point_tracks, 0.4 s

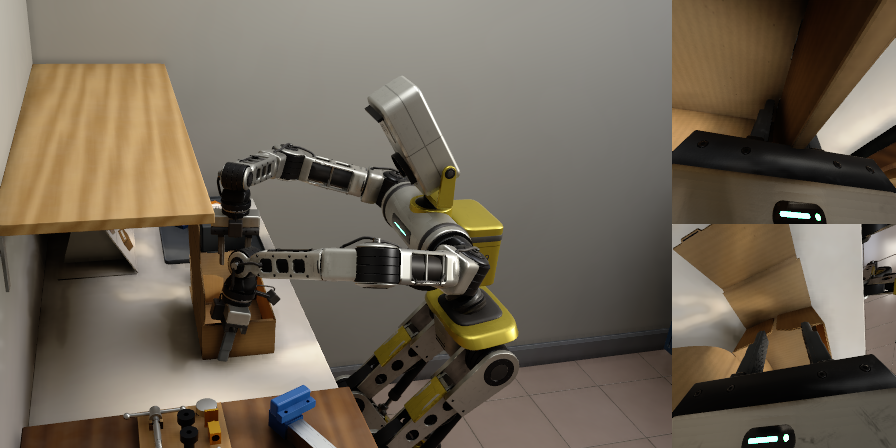R -241 83 1821, -8 91 40, 99 2 14, 47. L -243 271 1641, -29 92 28, 28 36 -89, 28. Base. Camera 1779, 7 -90 -43
0: (234.6, 211.6, 1.773)
1: (219.1, 257.8, 1.817)
2: (247.6, 258.3, 1.826)
10: (235.1, 300.0, 1.607)
11: (222.8, 355.6, 1.619)
12: (219.5, 344.3, 1.662)
base: (0.000, 0.000, 0.000)

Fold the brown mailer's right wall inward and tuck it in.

0: (231.9, 200.5, 1.809)
1: (218.3, 245.3, 1.855)
2: (239.7, 249.1, 1.847)
10: (234.8, 308.0, 1.614)
11: (222.3, 363.5, 1.625)
12: (219.0, 352.2, 1.668)
